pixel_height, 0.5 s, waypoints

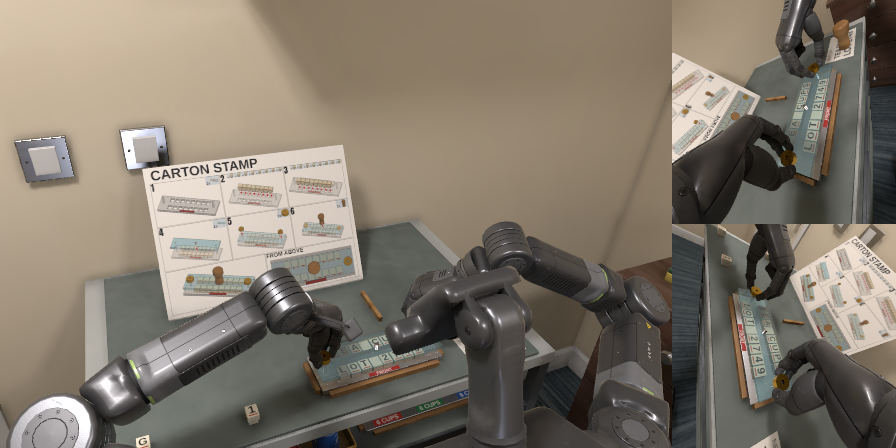R 190 664 732, -1 100 0, -95 -1 33, 16, tips 15 30 124, 24 61 125, 6 62 125, -10 40 61, -21 39 55. L 1 661 655, 1 100 2, -44 2 -90, 16, tips 14 -30 124, 25 -61 125, 6 -61 125, -10 -43 56, -22 -42 51. Base. Camera 723, 2 52 85, 100 -4 0

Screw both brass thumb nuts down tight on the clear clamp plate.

R425327059501603499485t503524492i498490497m500487494r500501496l500501497 L322354061500603501485t504476491i497511496m499513494r500501500l501500500 B501500500
